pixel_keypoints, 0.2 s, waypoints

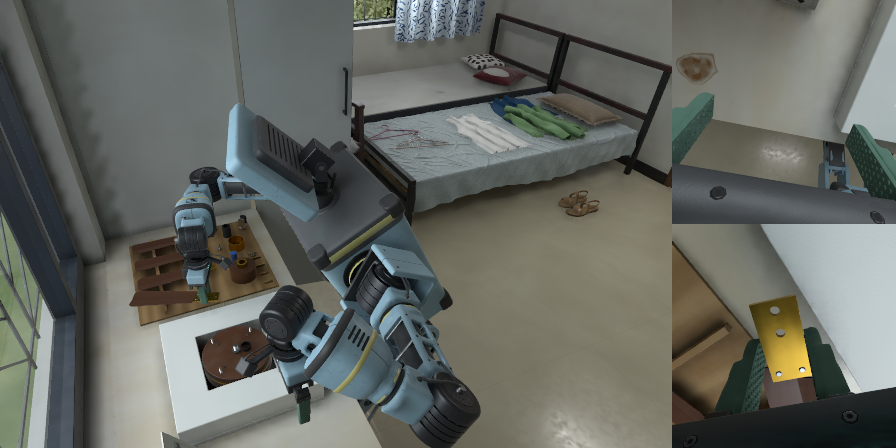R -383 207 1403, 0 81 59, 5 59 -81, 34. L -81 317 910, 0 81 58, -39 -53 75, 110. Base. Camera 1089, 0 -82 -58

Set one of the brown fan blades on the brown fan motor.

R362574457371614456366630462 L453684500446708500468789500 B500500500
